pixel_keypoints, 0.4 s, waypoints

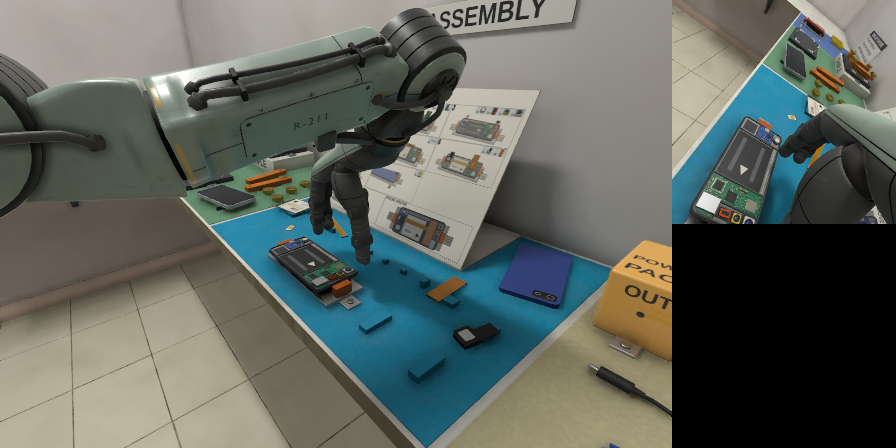R 8 17 509, 4 90 42, -49 -35 80, 97, tips 20 -1 149, 30 114 152, 8 118 150, -13 48 80. Camera 301, -4 -90 -43

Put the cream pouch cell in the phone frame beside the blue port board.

R475377693496491707465466649t500509500i501495498m500491500r500500500
